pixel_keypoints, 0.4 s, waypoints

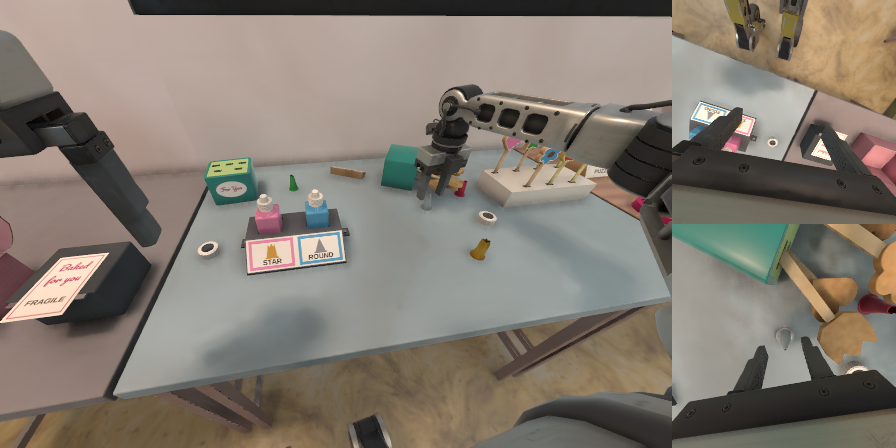R 245 -82 581, 0 75 67, 95 -22 24, 47. L -212 15 169, 0 74 67, -96 19 -20, 110. Base. Head -16 42. Camera 379, 0 -74 -67

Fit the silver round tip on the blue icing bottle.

R604404542580470537601463536 L075214492 B499500500
